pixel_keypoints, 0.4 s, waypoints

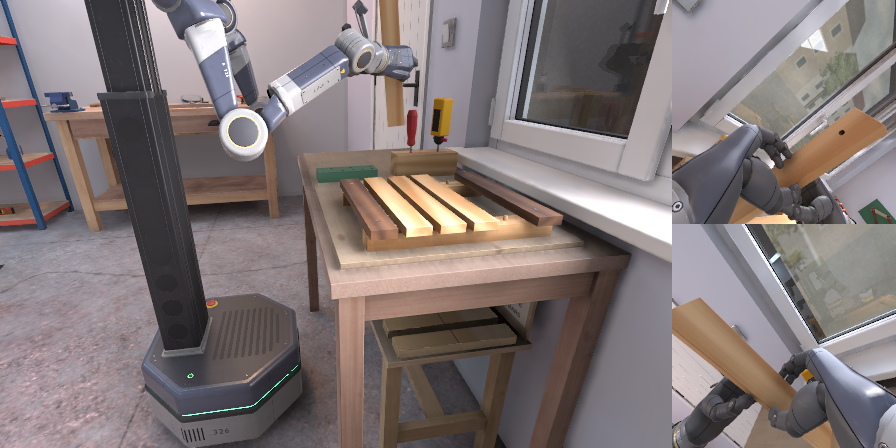R 154 -425 957, 2 -12 99, 99 -14 -4, 42, tips 15 20 124, 24 77 126, 6 76 125, -10 40 63, -21 39 57. L 150 -468 975, 14 38 -91, -99 14 -9, 32, tips 16 -19 124, 24 -70 126, 6 -62 122, -10 -43 56, -22 -42 51. Base. Camera 1065, -2 -92 -39

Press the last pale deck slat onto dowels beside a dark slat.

R562240501549266500562263501t501516497i499487498m500489497r500500496l500501497 L542249500546246500561244500t500501500i500499500m500499500r500500500l500500500
